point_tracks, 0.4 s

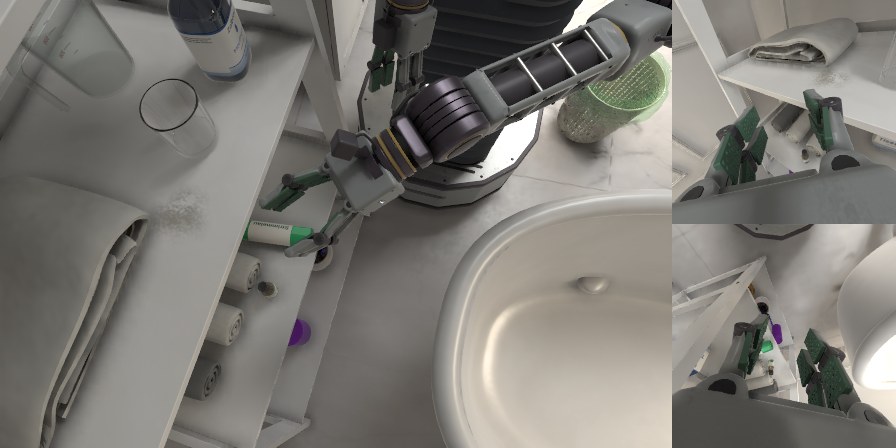R 102 -245 714, -2 57 82, 61 66 -44, 50. L -59 0 523, -81 52 27, -47 -85 22, 60. Camera 1412, -8 -29 -95
0: (402.7, 20.4, 0.615)
1: (378.8, 76.6, 0.730)
2: (405.2, 96.5, 0.699)
10: (365.8, 172.3, 0.491)
11: (276.4, 197.4, 0.532)
12: (303.6, 249.3, 0.514)

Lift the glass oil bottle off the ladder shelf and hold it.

0: (404.3, 21.0, 0.613)
1: (380.2, 77.7, 0.727)
2: (406.4, 97.7, 0.696)
10: (359.8, 173.5, 0.494)
11: (271.8, 200.3, 0.535)
12: (298.3, 251.3, 0.513)
